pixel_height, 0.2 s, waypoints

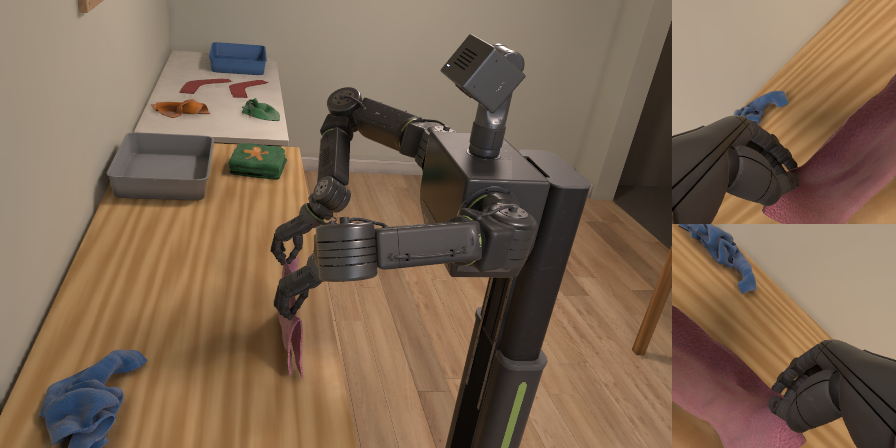R -44 801 1348, 0 100 0, -99 0 -12, 0, tips 15 35 102, 18 49 105, 3 48 104, -10 45 102, -23 46 92. L -19 802 1140, 0 100 0, 99 0 12, 1, tips 14 -35 103, 19 -49 105, 4 -48 104, -11 -44 102, -23 -45 92. Base. Camera 964, 4 46 89, 100 -10 0

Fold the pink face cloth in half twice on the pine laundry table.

R280262156500499500499t500515493i499490497m500498499r500501500l500500500 L284312155500500500499t501482492i499512496m500505498r500499500l500500500 B500500500
